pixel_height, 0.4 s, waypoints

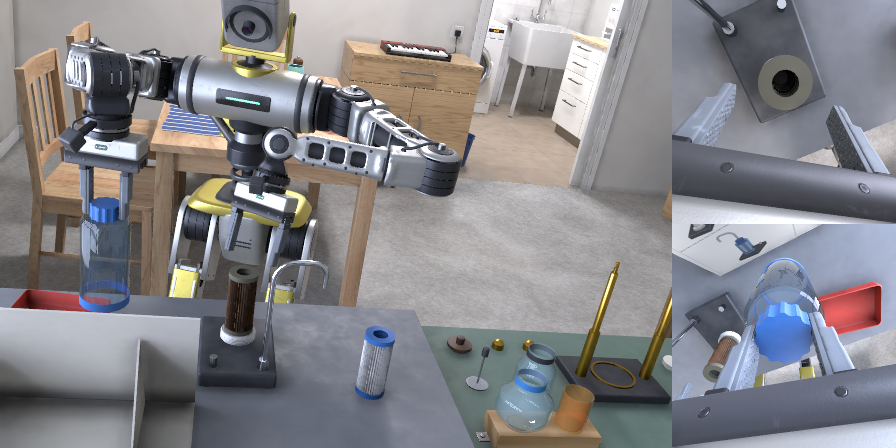R -294 461 1012, 0 100 1, -100 0 7, 45. L -75 590 1181, -14 95 -26, -89 0 46, 85. Base. Camera 796, 6 40 92, 99 -14 0

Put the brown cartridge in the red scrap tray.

R105206335500500500490 L245271169500500500488 B500500500
